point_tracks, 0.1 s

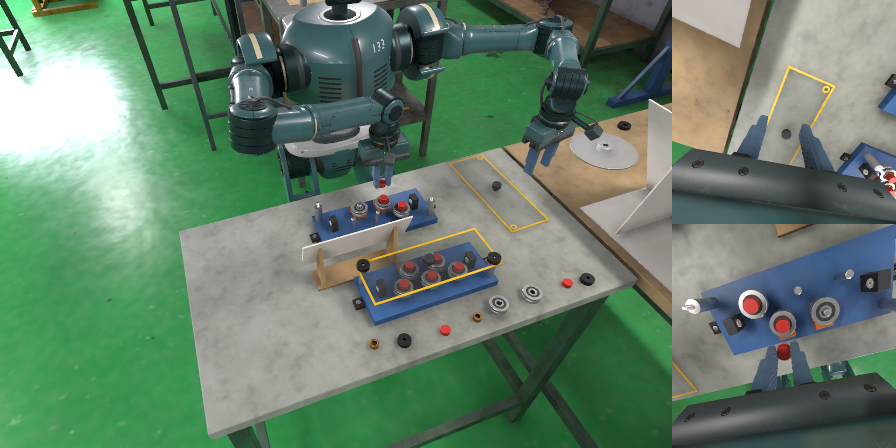R 114 -105 1083, 4 69 72, -96 22 -16, 19. L 477 -140 1037, 4 69 73, -87 39 -32, 45. Base. Camera 1656, -3 -69 -72
0: (383.0, 140.1, 0.997)
1: (388.5, 178.7, 1.086)
2: (373.7, 182.0, 1.080)
10: (552.8, 120.2, 0.950)
11: (526.6, 168.4, 1.027)
12: (546.3, 159.0, 1.048)
base: (0.000, 0.000, 0.000)

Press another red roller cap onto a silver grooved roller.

0: (366.9, 146.7, 0.971)
1: (371.7, 186.0, 1.061)
2: (360.5, 188.8, 1.055)
10: (552.7, 120.1, 0.950)
11: (526.6, 168.3, 1.027)
12: (546.3, 158.9, 1.048)
